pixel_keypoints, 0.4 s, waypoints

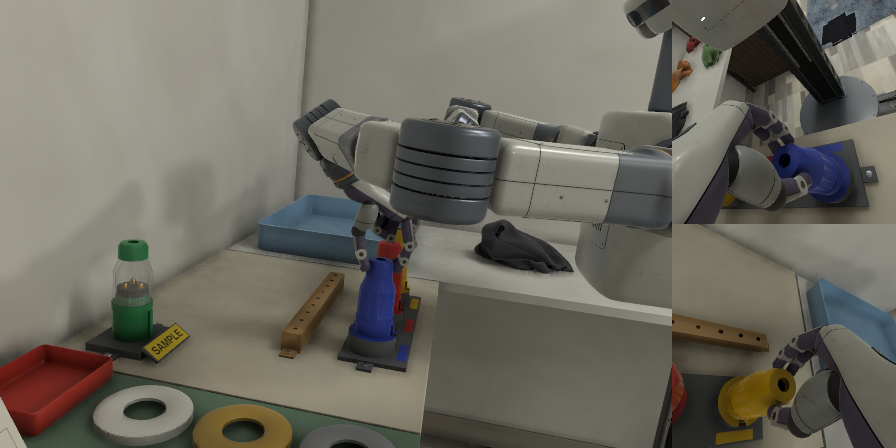R 121 14 1106, -10 97 22, -77 -21 60, 37, tips 10 21 124, 26 72 125, 6 73 125, -10 43 56, -22 42 51. L 69 60 876, -9 97 21, -99 -6 -15, 35, tips 25 -22 124, 24 -73 125, 5 -71 125, -10 -43 56, -22 -42 51. Camera 1171, 9 -97 -21

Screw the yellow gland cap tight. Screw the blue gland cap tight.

R567419500576516496545503505t504492500i498509500m500507500r500498506l500498505 L551442500521554499565557501t492508500i500493500m500490500r500502504l500502504
